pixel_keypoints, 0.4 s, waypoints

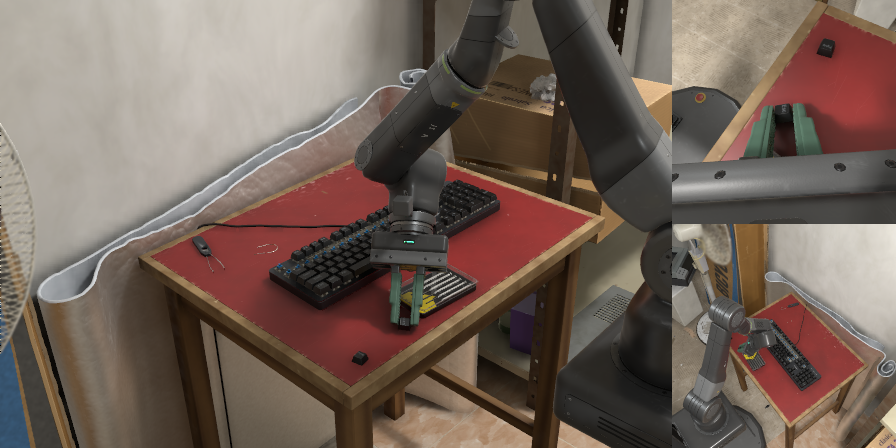R 100 135 1157, -10 96 -24, -98 -5 18, 18. Base. Camera 710, -5 -87 -49

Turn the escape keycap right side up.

R573520500579640500557637499 B500500500
